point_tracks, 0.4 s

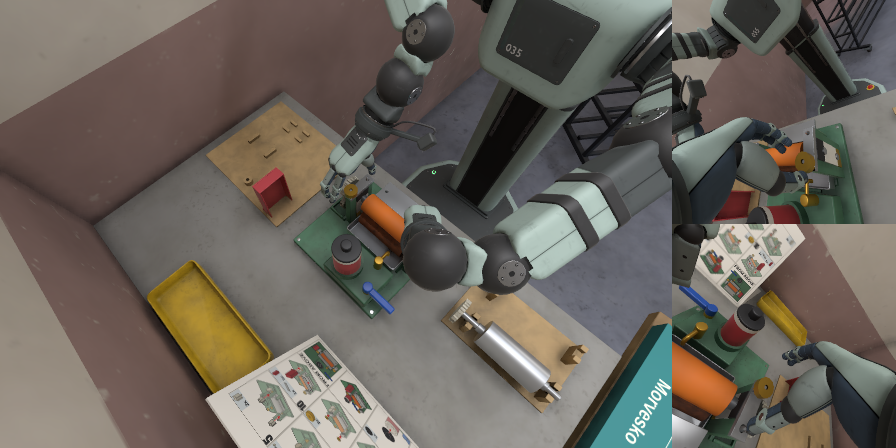R 29 -78 634, 4 42 91, -83 52 -21, 81, tips 13 -9 103, 20 88 105, 6 89 105, -8 34 55. L 145 30 577, 4 43 90, -15 90 -42, 36, tips 13 -15 104, 20 -64 105, 5 -64 105, -8 -33 56. Base. Camera 715, -5 -43 -90
0: (350.5, 141.5, 0.525)
1: (371.7, 169.2, 0.644)
2: (328.5, 195.4, 0.623)
3: (0.013, -0.009, 0.103)
4: (0.020, 0.088, 0.105)
5: (0.006, 0.089, 0.105)
6: (-0.008, 0.034, 0.055)
10: (435.1, 207.9, 0.468)
11: (418.2, 255.5, 0.565)
12: (419.6, 225.7, 0.588)
13: (0.013, -0.015, 0.104)
14: (0.020, -0.064, 0.105)
15: (0.005, -0.064, 0.105)
16: (-0.008, -0.033, 0.056)
base: (0.000, 0.000, 0.000)

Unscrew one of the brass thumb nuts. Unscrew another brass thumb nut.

0: (350.4, 141.2, 0.526)
1: (371.6, 168.8, 0.645)
2: (328.4, 195.0, 0.625)
3: (0.013, -0.010, 0.104)
5: (0.006, 0.088, 0.105)
6: (-0.009, 0.034, 0.055)
10: (435.2, 207.5, 0.469)
11: (418.6, 255.0, 0.566)
12: (419.9, 225.5, 0.589)
14: (0.020, -0.063, 0.105)
